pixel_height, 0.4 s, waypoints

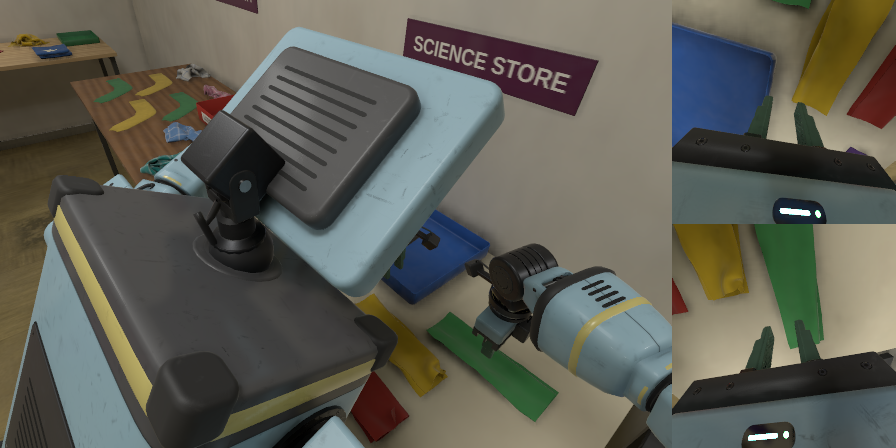R 305 593 409, 11 99 9, 76 -14 64, 30. L 141 595 605, 11 99 8, -77 14 -62, 31. Base. Camera 714, 1 62 79, 100 -2 0

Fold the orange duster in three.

R493343121 L391267119 B501557500
